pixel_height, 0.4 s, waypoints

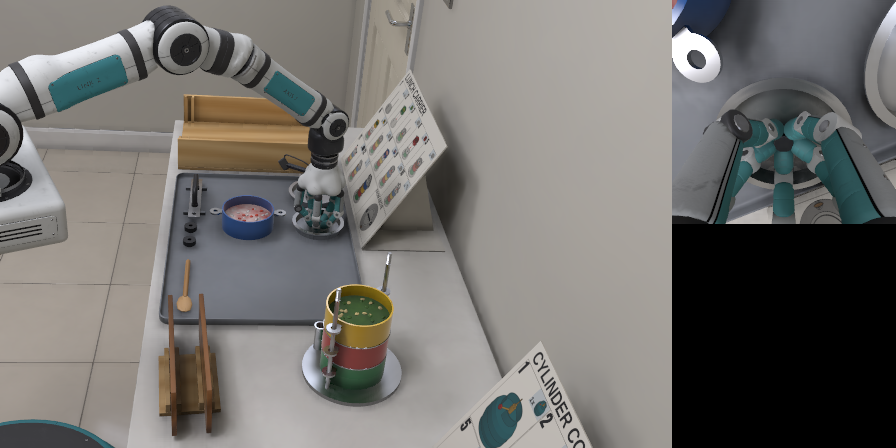R 52 977 1556, 0 100 -1, 99 0 17, 12, tips 0 -14 145, 13 -4 145, 8 11 145, -9 11 145, -14 -4 145. Base. Camera 997, 5 53 85, 100 -9 0

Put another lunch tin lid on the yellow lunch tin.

R318217031500500500488t500510494i485504491m491487491r509488491l516505490
